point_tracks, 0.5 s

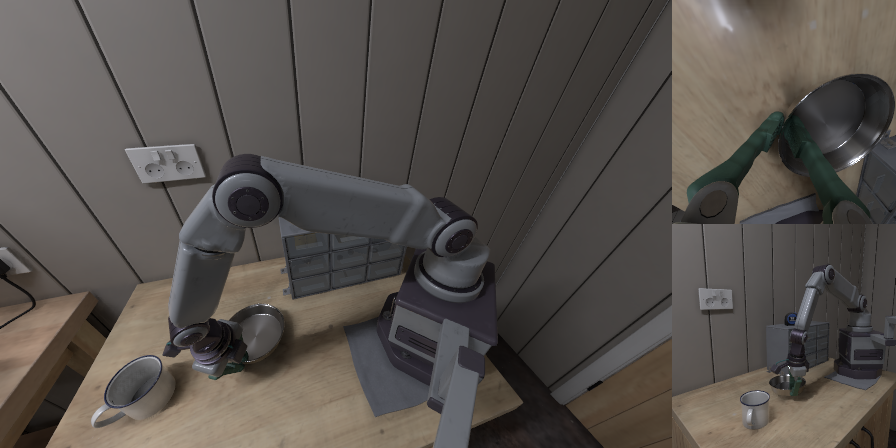R -215 303 496, 3 69 72, 21 -71 67, 4. Camera 565, 0 -82 -57
0: (215.0, 343.0, 0.409)
1: (235.0, 365.7, 0.488)
2: (240.4, 353.8, 0.504)

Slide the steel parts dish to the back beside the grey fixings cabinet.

0: (217.3, 299.9, 0.486)
1: (234.8, 324.8, 0.566)
2: (238.7, 317.0, 0.579)
